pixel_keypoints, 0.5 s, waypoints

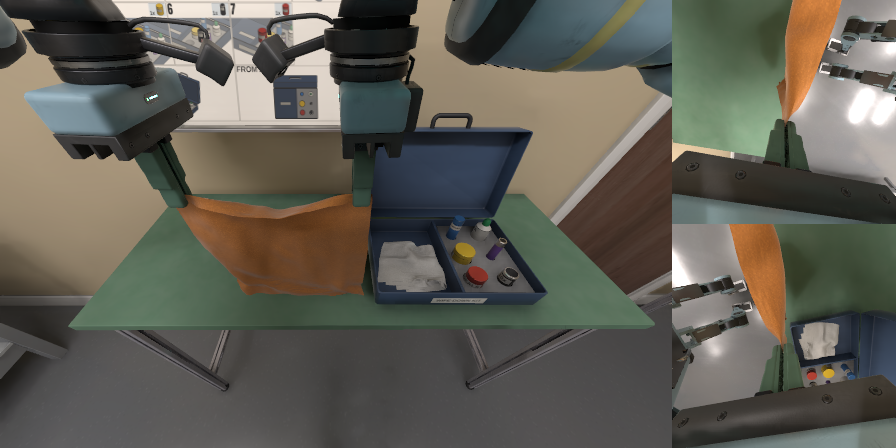R 30 -37 270, 3 73 68, -1 -68 73, 2. L -192 -36 272, -4 73 68, -1 68 -73, 2. Base. Head 0 44. Camera 457, 0 -72 -69

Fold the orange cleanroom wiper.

R530368409526539432523513448 L259372408324539431337513447
